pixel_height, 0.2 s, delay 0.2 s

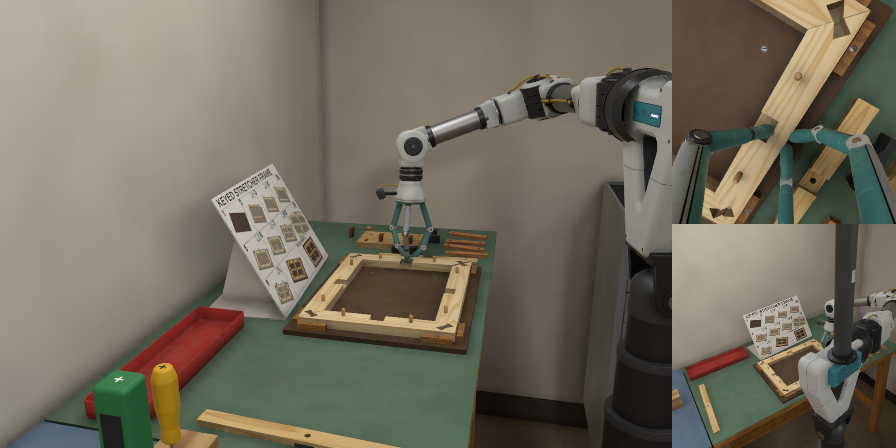R 179 523 1515, -3 100 -10, 27 10 96, 17, tips 0 -20 199, 8 9 197, -9 9 197. Base. Camera 556, -1 27 96, 100 2 0

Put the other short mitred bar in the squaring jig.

R408257032500500500485t500502500i499498500m501499500 B500500500
